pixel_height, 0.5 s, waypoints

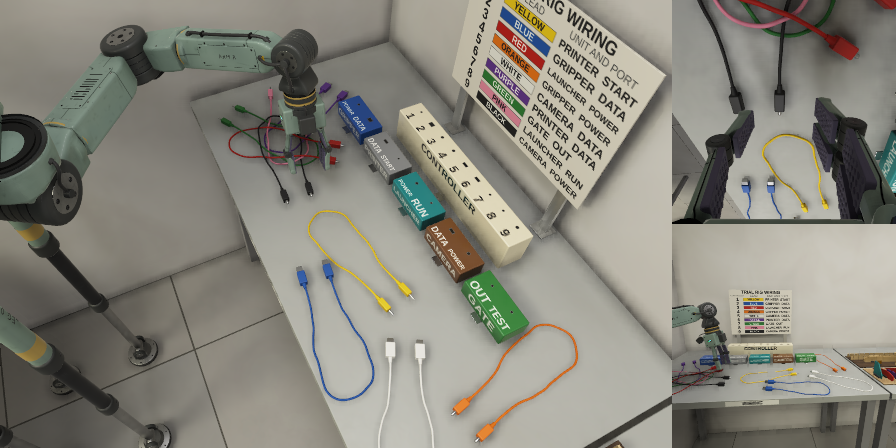R -61 817 736, 6 98 -19, 95 0 30, 58. Base. Camera 896, 0 82 57, 100 0 0

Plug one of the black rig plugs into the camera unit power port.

R306169052499501500476
